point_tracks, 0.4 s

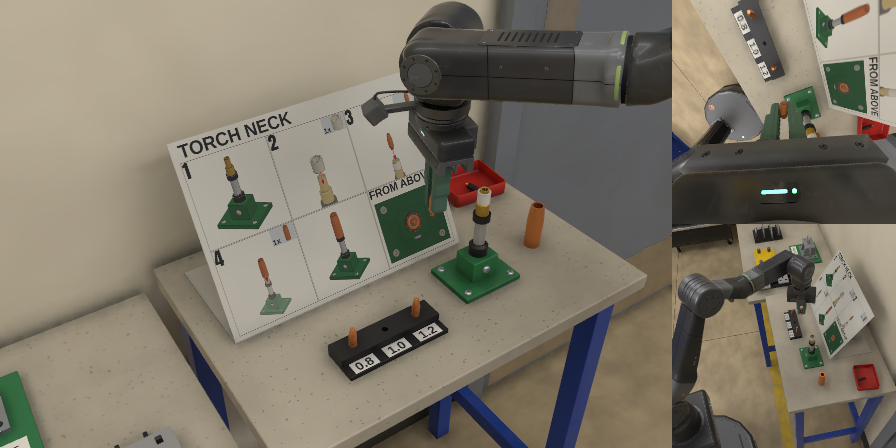R 135 -34 961, 3 80 59, -26 -57 78, 10. Camera 1574, -3 -80 -60
0: (440.1, 119.1, 0.890)
1: (439.2, 204.3, 0.950)
2: (430.9, 192.2, 0.973)

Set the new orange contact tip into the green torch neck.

0: (481.5, 87.3, 0.923)
1: (478.2, 169.4, 0.987)
2: (468.6, 162.9, 1.001)
